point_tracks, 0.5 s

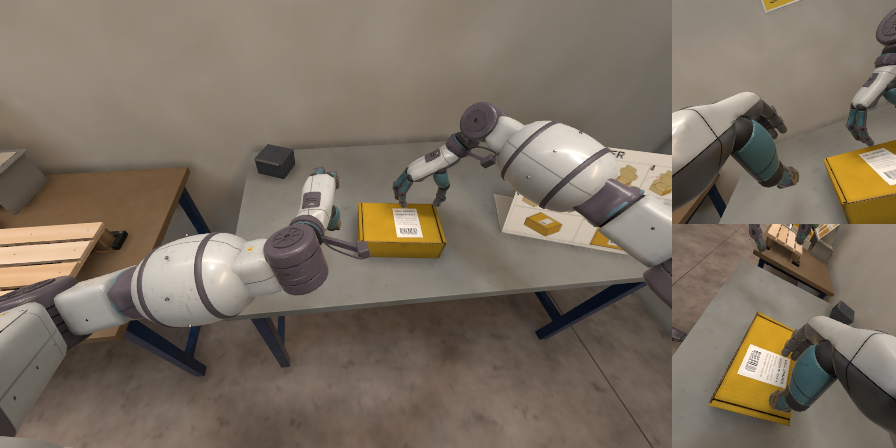R 247 -68 776, 11 69 72, -98 -4 19, 74, tips 21 13 153, 30 105 155, 6 110 156. L -5 -48 630, 21 7 97, 12 99 -10, 70, tips 21 -13 153, 30 -103 155, 6 -103 154. Base. Head 3 49. Camera 1496, 0 -65 -76
0: (425.2, 165.0, 0.690)
1: (436.7, 200.2, 0.767)
2: (403.2, 199.4, 0.785)
3: (0.021, 0.013, 0.153)
4: (0.030, 0.105, 0.155)
5: (0.006, 0.110, 0.156)
10: (319.1, 193.7, 0.513)
11: (335.1, 221.3, 0.626)
12: (330.6, 184.1, 0.635)
13: (0.021, -0.013, 0.153)
14: (0.030, -0.103, 0.155)
15: (0.006, -0.103, 0.154)
base: (0.000, 0.000, 0.000)
head: (0.060, 0.860)

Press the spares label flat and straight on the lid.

0: (476.8, 147.6, 0.606)
1: (483.3, 189.3, 0.682)
2: (445.9, 188.6, 0.700)
4: (0.030, 0.104, 0.155)
5: (0.006, 0.104, 0.155)
10: (319.5, 194.2, 0.513)
11: (335.3, 221.8, 0.626)
12: (330.9, 184.6, 0.634)
14: (0.030, -0.102, 0.155)
